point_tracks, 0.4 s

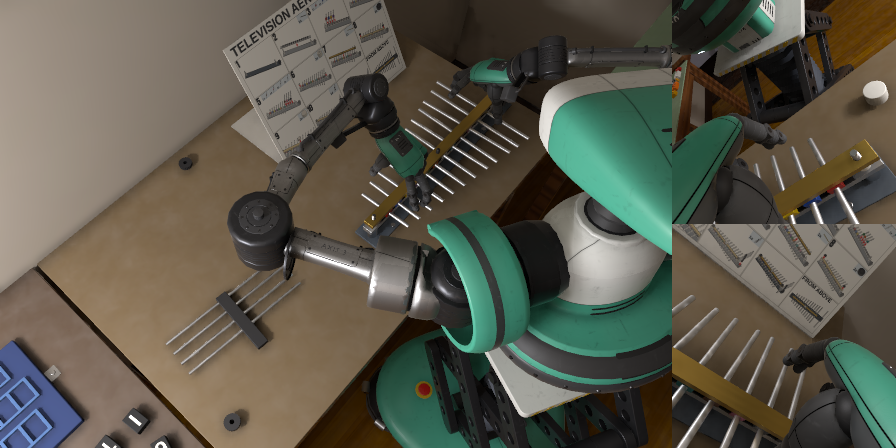R 305 -258 1206, -1 49 87, -75 -58 32, 96, tips 15 -12 123, 23 106 124, 6 106 125, -10 40 66, -22 39 60. L 121 -72 1105, 0 49 87, -75 -58 32, 96, tips 15 12 123, 23 -102 125, 6 -106 125, -10 -40 66, -21 -39 60. Base. Camera 1835, 0 -48 -87
0: (488.8, 63.8, 1.102)
1: (497.5, 118.4, 1.188)
2: (453.3, 91.0, 1.225)
3: (0.015, -0.012, 0.123)
4: (0.023, 0.106, 0.124)
5: (0.006, 0.106, 0.125)
6: (-0.010, 0.040, 0.066)
7: (-0.022, 0.039, 0.060)
10: (402.1, 150.6, 1.000)
11: (373.1, 170.8, 1.123)
12: (419.0, 203.2, 1.086)
13: (0.015, 0.012, 0.123)
14: (0.023, -0.102, 0.125)
15: (0.006, -0.106, 0.125)
16: (-0.010, -0.040, 0.066)
17: (-0.021, -0.039, 0.060)
base: (0.000, 0.000, 0.000)

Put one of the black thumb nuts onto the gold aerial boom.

3: (0.016, -0.012, 0.123)
4: (0.023, 0.105, 0.124)
10: (399.1, 131.6, 0.951)
11: (373.4, 158.1, 1.071)
12: (412.5, 184.8, 1.041)
13: (0.015, -0.005, 0.124)
14: (0.023, -0.092, 0.126)
15: (0.006, -0.092, 0.125)
base: (0.000, 0.000, -0.001)
